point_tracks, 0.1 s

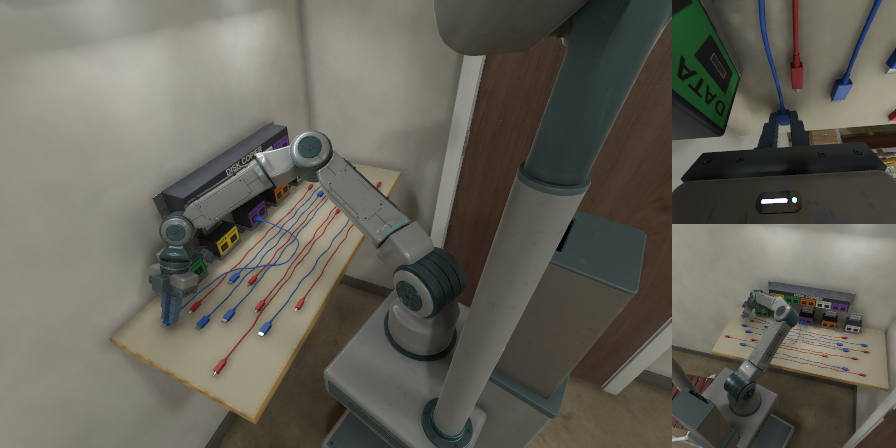R -407 224 789, -19 96 20, 89 26 -37, 16. Base. Camera 676, -4 -78 -62
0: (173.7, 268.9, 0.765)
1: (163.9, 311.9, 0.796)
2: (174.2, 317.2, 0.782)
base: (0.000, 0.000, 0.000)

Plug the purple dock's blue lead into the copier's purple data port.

0: (183.7, 262.7, 0.739)
1: (174.4, 307.5, 0.769)
2: (179.8, 311.1, 0.761)
